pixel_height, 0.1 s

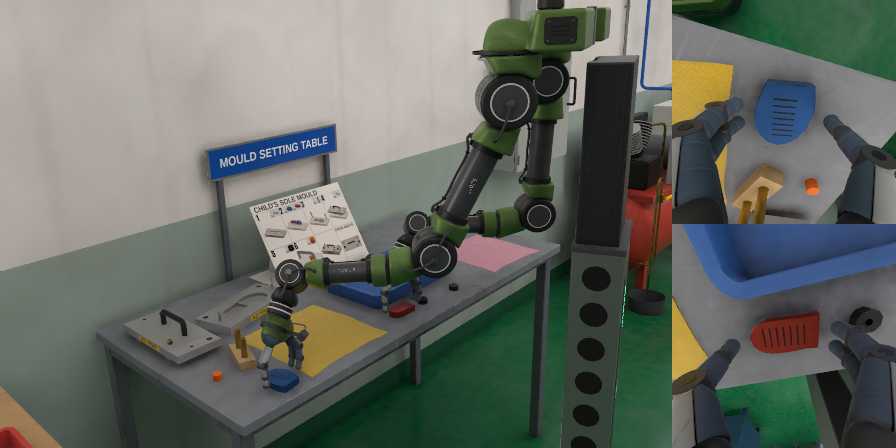R 152 795 1740, 0 100 0, 79 -1 62, 100, tips 0 -59 146, 12 58 147, -12 58 147. L -174 800 1375, 0 100 0, -58 0 -82, 89, tips 0 54 145, 12 -52 147, -12 -52 147. Base. Camera 833, -2 30 95, 100 5 0

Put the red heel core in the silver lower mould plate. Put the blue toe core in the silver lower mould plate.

R400305024500500500501t500500500i500500500m500500500 L280375023500500500501t500500500i500500500m500500500 B500500500
